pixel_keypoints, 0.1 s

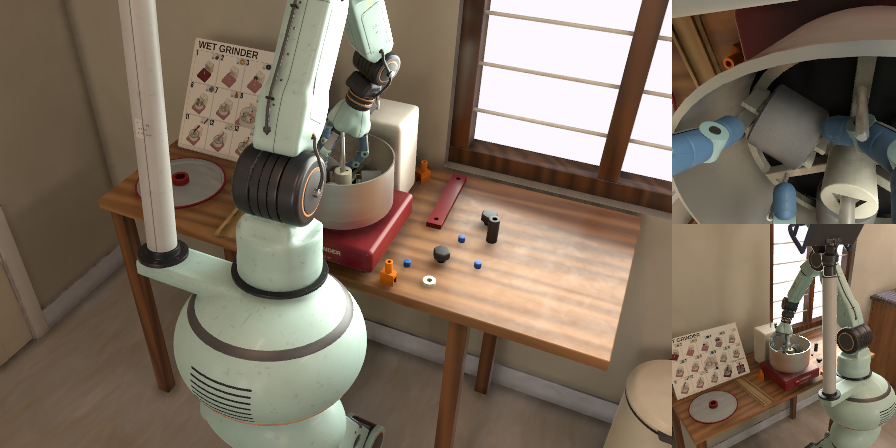R -8 -146 1521, -36 73 58, 43 68 -59, 59, tips 0 -39 146, 33 19 146, -31 18 146. Base. Camera 979, -2 -79 -61

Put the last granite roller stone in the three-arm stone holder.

R514309484488364483501392487t500509501i491495500m509494500 B500500500
